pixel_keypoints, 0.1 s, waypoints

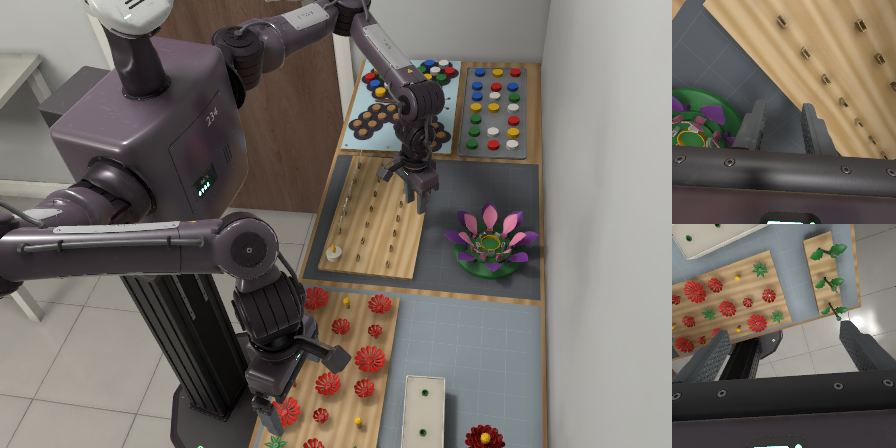R -58 233 907, 11 67 73, -40 70 -59, 110. L 184 -48 1491, 9 68 73, -51 -59 62, 35. Base. Camera 1191, -11 -67 -73

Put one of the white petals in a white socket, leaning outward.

R443677500477689500437806500 L554410505544464499567471510 B500500500
